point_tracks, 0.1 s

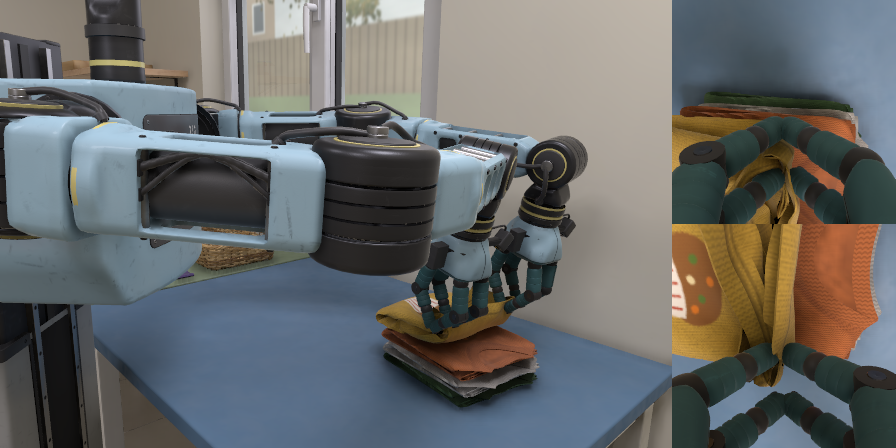R 147 132 738, -14 91 39, 54 40 -74, 0, tips 18 -10 129, 19 6 128, -19 5 128, -19 -5 128. L 270 115 822, -14 91 39, 55 40 -74, 0, tips 19 4 132, 19 -6 132, -19 -7 130, -19 9 130. Base. Camera 392, 1 -98 -21
0: (462.6, 240.6, 0.691)
1: (437.1, 315.1, 0.746)
2: (447.2, 323.0, 0.731)
3: (0.018, -0.010, 0.129)
4: (0.019, 0.006, 0.128)
5: (-0.019, 0.005, 0.128)
6: (-0.019, -0.005, 0.128)
10: (534.6, 227.5, 0.775)
11: (517.3, 302.1, 0.815)
12: (506.9, 295.4, 0.829)
13: (0.019, 0.004, 0.132)
14: (0.019, -0.006, 0.132)
15: (-0.019, -0.007, 0.130)
16: (-0.019, 0.009, 0.130)
base: (0.000, 0.000, 0.000)

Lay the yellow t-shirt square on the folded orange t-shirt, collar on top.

0: (465.3, 241.7, 0.688)
1: (439.6, 316.5, 0.743)
2: (449.7, 324.4, 0.728)
3: (0.019, 0.007, 0.120)
4: (0.019, -0.019, 0.112)
5: (-0.019, -0.019, 0.113)
6: (-0.019, 0.019, 0.113)
10: (537.4, 228.6, 0.771)
11: (519.8, 303.5, 0.811)
12: (509.5, 296.8, 0.825)
13: (0.019, -0.020, 0.117)
14: (0.019, 0.029, 0.108)
15: (-0.019, 0.022, 0.111)
16: (-0.019, -0.020, 0.111)
